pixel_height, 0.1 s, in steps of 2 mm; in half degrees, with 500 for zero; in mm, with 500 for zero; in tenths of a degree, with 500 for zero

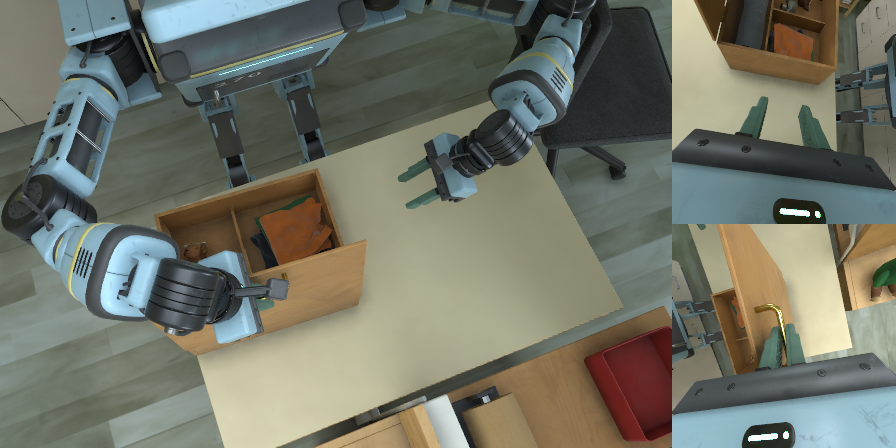R -98 866 195, 34 92 18, 29 8 -95, 8. L 147 1028 437, -65 75 -13, -24 -4 97, 44. Base. Camera 2017, 1 94 34, 100 -1 0

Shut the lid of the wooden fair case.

R257280575500499500497 L409190494 B500500500
